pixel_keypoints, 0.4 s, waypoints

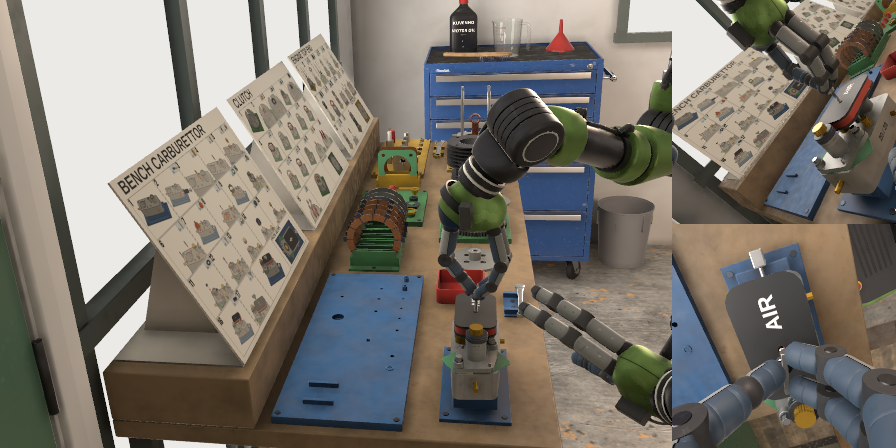R 194 84 1013, 11 93 36, 92 4 -39, 0, tips 0 -7 146, 12 9 147, -12 9 147. L 261 127 842, -57 -33 75, 55 53 64, 126, tips 0 75 145, 12 -74 147, -12 -74 147. Base. Camera 608, -6 -93 -37

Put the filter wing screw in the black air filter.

R634472502630591502645593502t500505498i500495498m500495498 L816738499745701499700618500 B500500500
